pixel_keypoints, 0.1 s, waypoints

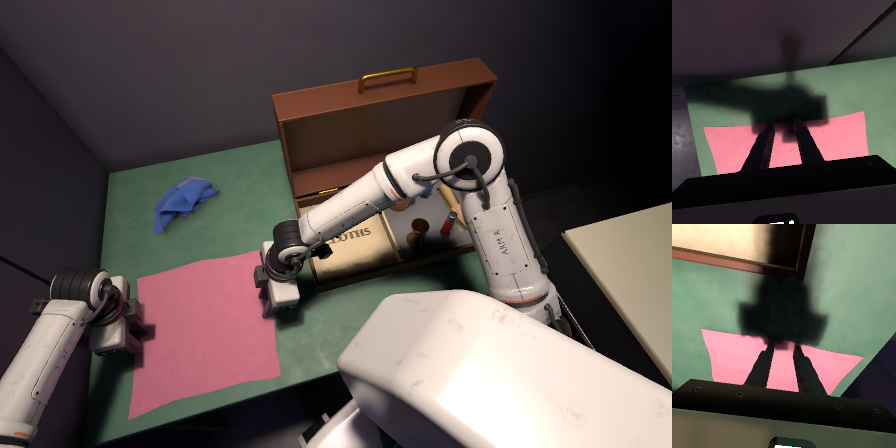R -157 180 766, -32 58 75, 28 81 -51, 35. L -430 243 730, -16 56 81, -28 -81 51, 36. Base. Camera 1584, -1 -53 -85

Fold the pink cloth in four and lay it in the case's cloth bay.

R440581500428601500432635500 L280639501301648501300686501 B499500500
